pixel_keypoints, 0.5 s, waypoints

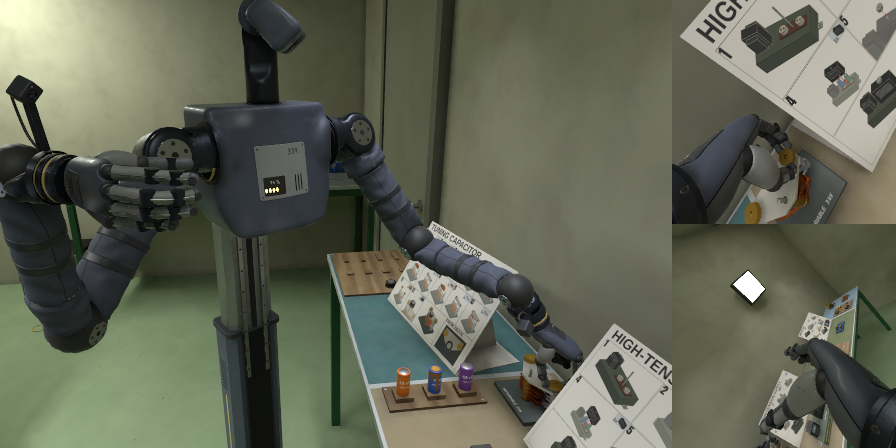R -176 -59 526, 94 -7 32, 33 31 -89, 96, tips 15 -12 123, 21 106 124, 4 106 125, -13 107 122, -28 104 102. L 470 341 962, 0 94 33, -94 -11 32, 21, tips 16 -29 124, 24 -65 125, 6 -65 124, -10 -41 58, -22 -41 53. Base. Camera 711, 0 -95 -32

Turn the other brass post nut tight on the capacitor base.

R235428501349408501352440501 L726663500707729508729743491t500502500i500498500m500498500r500500499l500500500 B500500500
